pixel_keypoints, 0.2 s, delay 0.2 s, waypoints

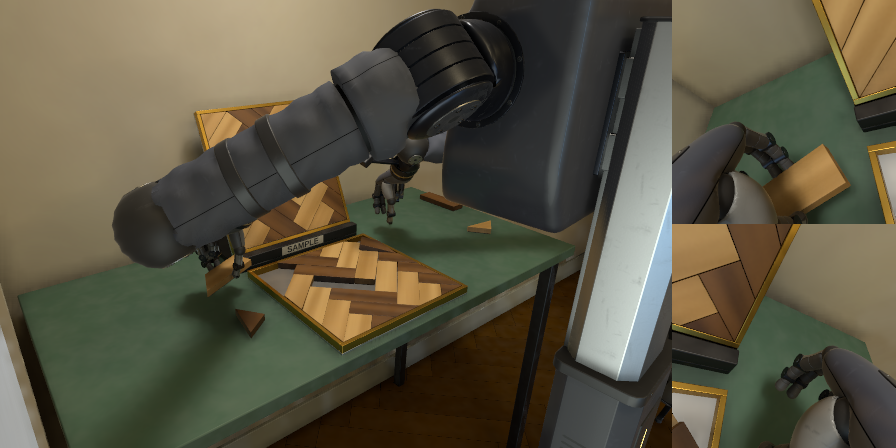R 124 -26 1244, -1 92 39, -26 -38 89, 51, tips 15 13 124, 24 80 125, 6 80 125, -10 40 66, -21 39 59. L -221 87 974, -1 92 40, 88 19 -43, 39, tips 15 -19 124, 23 -73 125, 7 -74 125, -10 -43 56, -22 -41 51. Base. Camera 1339, 1 -92 -39

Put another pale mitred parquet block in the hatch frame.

R562407538563480539558467534t499501500i500499500m500500500r500500500l500500500 L397478508412564512393558503t501485497i499507499m500507498r500501500l501501501 B499500500
